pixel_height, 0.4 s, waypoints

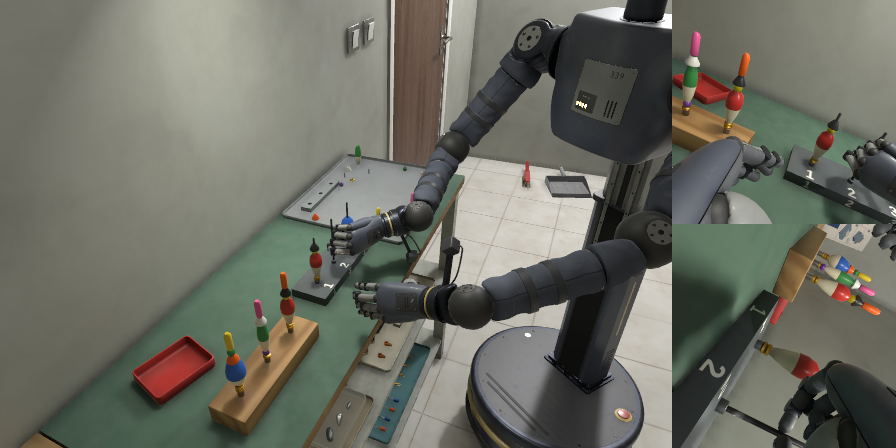R -50 668 970, -87 22 44, -45 -4 -89, 0, tips 18 35 106, 19 54 108, 7 45 62, -10 43 56, -22 41 51. L 72 644 763, -9 54 84, 100 4 8, 96, tips 15 12 123, 21 -106 124, 4 -106 125, -12 -107 122, -28 -104 102. Base. Camera 755, -3 54 84, 100 5 0

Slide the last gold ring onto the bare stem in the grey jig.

R328240087500500500512t500493501i499513500m500498510r500498505l500498505 L386286111 B500500500
